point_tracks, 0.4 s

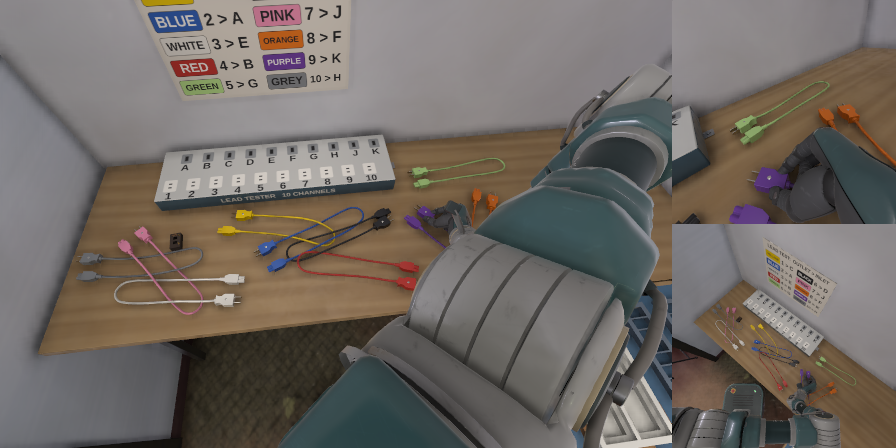R 249 -20 818, -50 -5 87, 72 -58 38, 3, tips 16 35 124, 16 61 125, 6 44 67, -10 40 59, -21 40 54. Base. Head -45 57. Camera 693, 0 -54 -84
0: (469.5, 216.6, 0.714)
1: (427.2, 217.8, 0.814)
2: (432.4, 212.9, 0.823)
3: (0.016, 0.035, 0.124)
4: (0.016, 0.061, 0.125)
5: (0.006, 0.044, 0.067)
6: (-0.010, 0.040, 0.059)
7: (-0.021, 0.040, 0.054)
base: (0.000, 0.000, 0.000)
head: (-0.783, 1.001)

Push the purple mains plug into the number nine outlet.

0: (481.2, 194.5, 0.648)
1: (436.3, 203.6, 0.752)
2: (441.1, 199.0, 0.759)
3: (0.017, 0.054, 0.117)
4: (0.019, 0.041, 0.118)
5: (0.006, 0.044, 0.063)
6: (-0.010, 0.042, 0.056)
7: (-0.021, 0.040, 0.052)
base: (0.000, 0.000, -0.001)
